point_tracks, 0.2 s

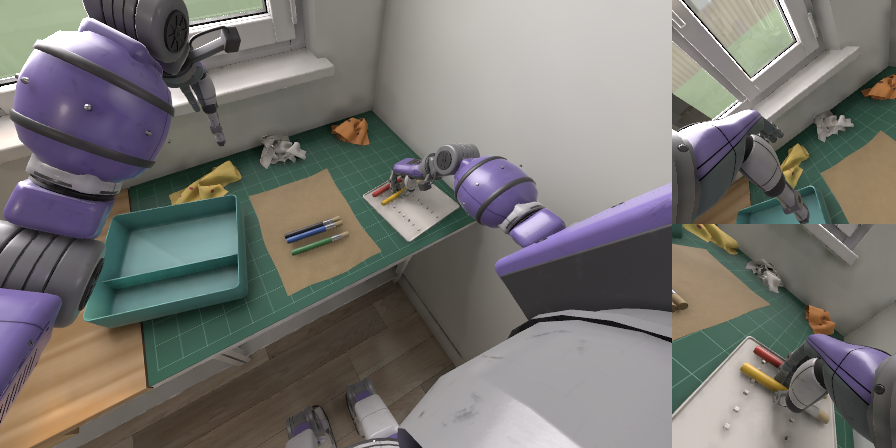R 189 -97 761, 0 55 83, -58 -68 45, 10, tips 15 33 124, 24 58 125, 7 59 125, -10 41 59. L -230 -196 485, 0 55 83, 40 77 -51, 96, tips 15 12 123, 21 -106 124, 4 -106 125, -13 -107 122. Base. Head -23 56. Camera 601, 0 -55 -83
0: (408.2, 159.9, 0.661)
1: (402.1, 193.7, 0.754)
2: (395.1, 187.3, 0.768)
3: (0.015, 0.033, 0.124)
4: (0.024, 0.058, 0.125)
5: (0.007, 0.059, 0.125)
6: (-0.010, 0.041, 0.059)
10: (182.1, 48.5, 0.385)
11: (218.9, 137.7, 0.455)
12: (209.3, 103.3, 0.514)
13: (0.015, 0.012, 0.123)
14: (0.021, -0.106, 0.124)
15: (0.004, -0.106, 0.125)
16: (-0.013, -0.107, 0.122)
base: (0.000, 0.000, 0.000)
head: (-0.409, 0.983)

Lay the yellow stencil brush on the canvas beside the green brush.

0: (408.5, 158.8, 0.658)
1: (401.1, 191.8, 0.754)
2: (396.5, 187.6, 0.763)
3: (0.016, 0.043, 0.121)
4: (0.023, 0.052, 0.123)
5: (0.006, 0.055, 0.123)
6: (-0.010, 0.041, 0.058)
10: (182.1, 48.6, 0.385)
11: (218.9, 137.7, 0.455)
12: (209.3, 103.3, 0.514)
